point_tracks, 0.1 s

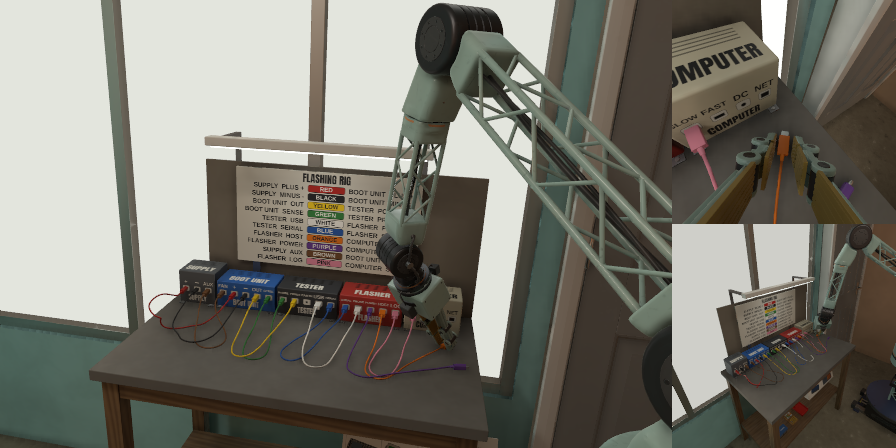R 288 306 1348, 43 70 57, 61 24 -75, 26. Camera 694, 4 -96 -28
0: (428.7, 310.5, 1.279)
1: (436.5, 334.0, 1.365)
2: (449.8, 341.1, 1.331)

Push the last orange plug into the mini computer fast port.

0: (429.0, 311.5, 1.279)
1: (436.5, 334.9, 1.366)
2: (449.9, 342.1, 1.331)
